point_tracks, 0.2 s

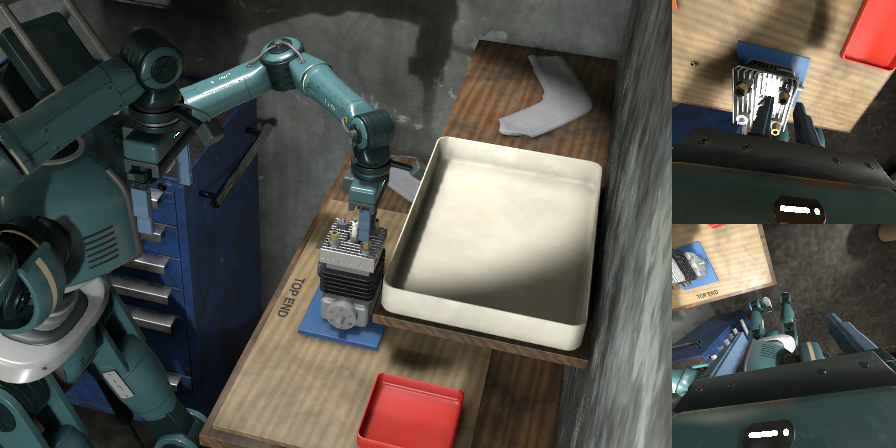R -230 -34 1229, -3 80 60, -29 57 -77, 110. L 57 9 1656, -3 81 59, -28 56 -78, 28. Base. Camera 1240, 3 -80 -60
0: (157.2, 121.2, 1.157)
1: (184.9, 173.1, 1.279)
2: (143.3, 225.5, 1.179)
10: (369.4, 172.6, 1.585)
11: (362.8, 235.4, 1.637)
12: (369.6, 220.6, 1.675)
base: (0.000, 0.000, 0.000)

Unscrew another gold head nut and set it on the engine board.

0: (157.6, 121.2, 1.157)
1: (185.2, 173.1, 1.279)
2: (143.7, 225.5, 1.179)
10: (368.9, 182.7, 1.599)
11: (362.4, 244.6, 1.651)
12: (369.0, 229.8, 1.689)
